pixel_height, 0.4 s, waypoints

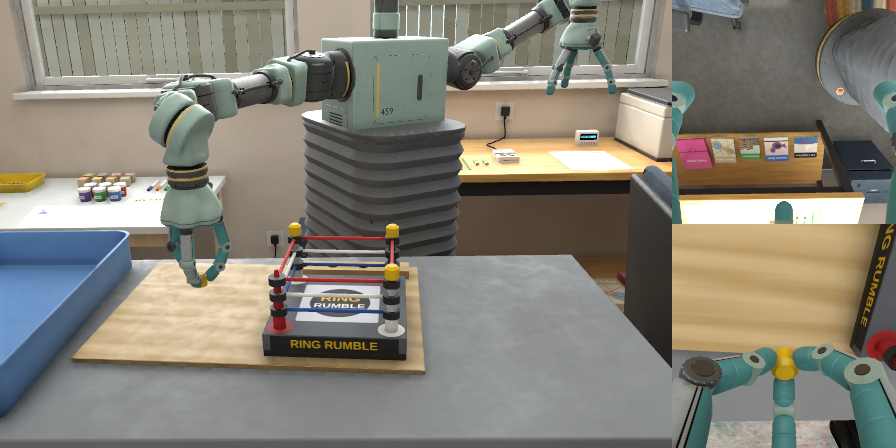R -226 397 870, 0 100 0, 85 0 -53, 15, tips 0 -15 145, 14 8 146, -13 8 145. L 576 200 1487, 0 100 0, -88 0 -47, 142, tips 0 82 147, 71 -41 147, -71 -41 147. Base. Camera 528, -1 34 94, 100 2 0

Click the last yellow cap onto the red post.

R253249178500467500508t500527483i466480472m533481472 L574086328499500500500 B500500500
